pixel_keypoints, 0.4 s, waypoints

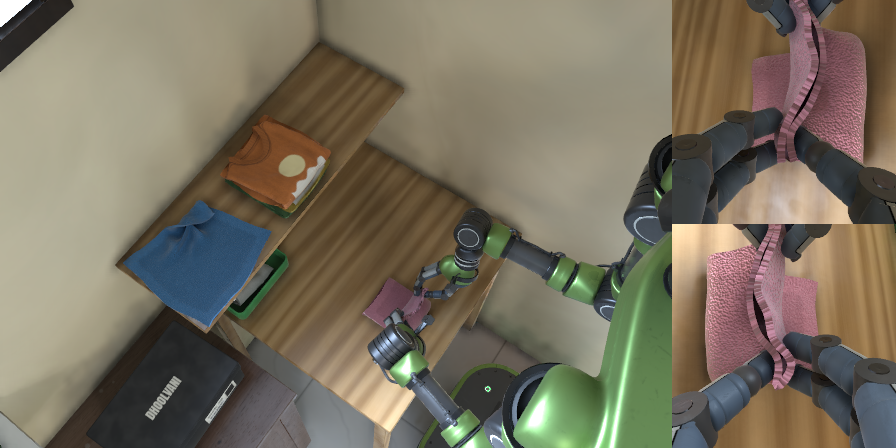R 213 164 1691, -65 48 59, -71 -66 -24, 0, tips 0 -10 147, 12 8 148, -12 7 147. L 156 233 1659, -4 -31 95, 71 66 24, 0, tips 0 9 147, 12 -9 148, -12 -7 147. Base. Camera 2493, -4 -44 -90

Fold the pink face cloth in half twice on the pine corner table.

R608559515577596515572591517t500518492i500487495m500487494 L557668516556641515550633516t500483492i500514494m500511495 B500500500
